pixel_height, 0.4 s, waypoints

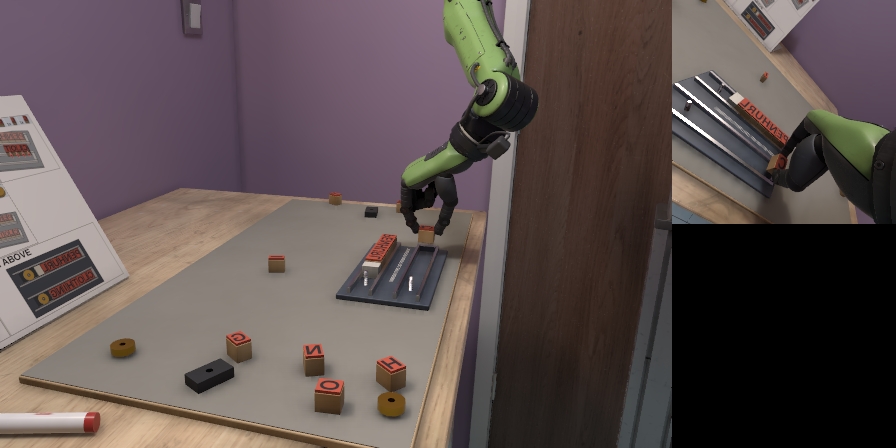R 142 256 834, 7 98 19, -95 1 30, 10, tips 15 29 124, 15 62 125, 6 45 63, -10 43 55. Base. Camera 320, 0 29 96, 100 0 0

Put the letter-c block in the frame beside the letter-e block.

R426228059499500499490t503520494i503482494m500500500r500500500 B500500500
